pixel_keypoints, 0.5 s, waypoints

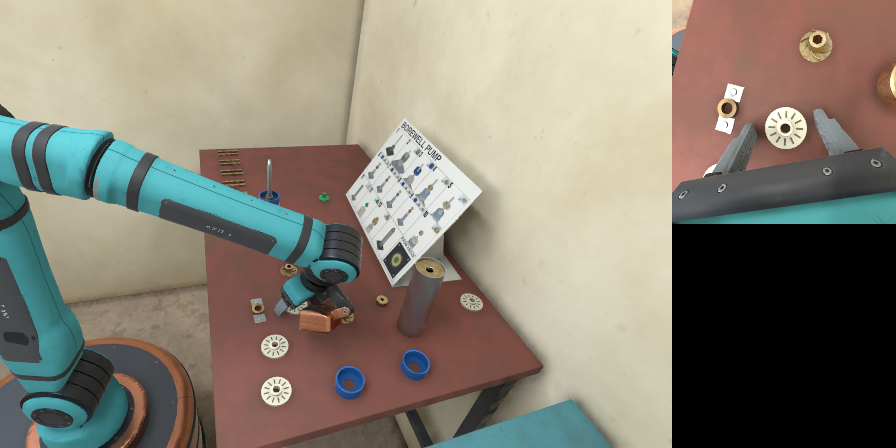R -89 166 796, -41 52 76, 70 -36 62, 74. Camera 624, 11 -81 -58

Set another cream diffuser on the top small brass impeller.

R478579500446623511469602490
